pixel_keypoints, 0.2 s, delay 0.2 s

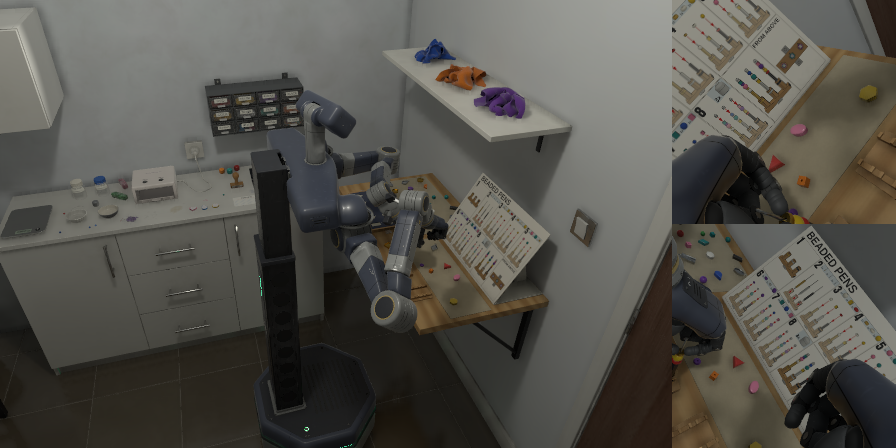R 279 60 1566, 0 82 57, 69 -41 59, 12, tips 18 28 106, 17 66 108, 6 43 74, -10 40 66, -21 39 60. L 255 83 1784, 0 82 57, -100 -4 5, 1, tips 17 -35 106, 19 -56 107, 7 -44 66, -10 -42 59, -21 -41 53. Base. Camera 2062, 0 -82 -57

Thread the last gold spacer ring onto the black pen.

R593479500586530502591525498i500499500m500500499r500500500l500500500 L574491501569533501572534502t500497499i500504498m500500501r500500500l500500500
